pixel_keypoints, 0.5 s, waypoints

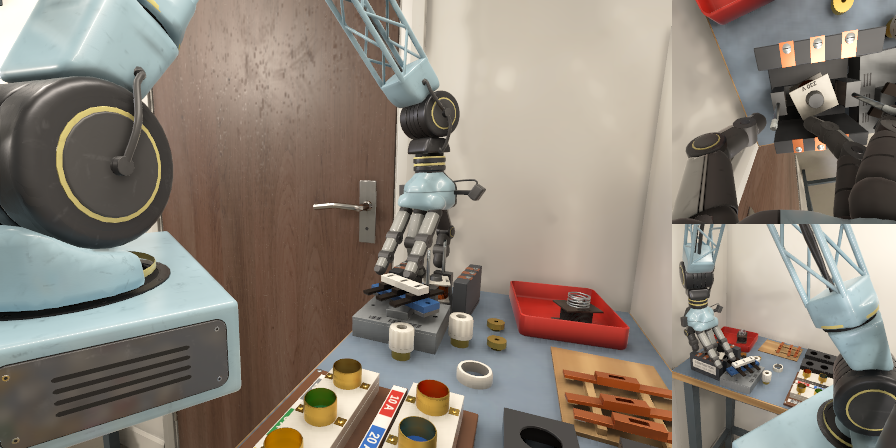R 186 74 730, 5 99 15, -68 14 -72, 51, tips 0 -37 176, 30 124 157, 0 38 178, -30 124 158. Camera 264, 0 -99 -17

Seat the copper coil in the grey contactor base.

R594465508603549503586559513t500500500i500500500m500492499r500500500
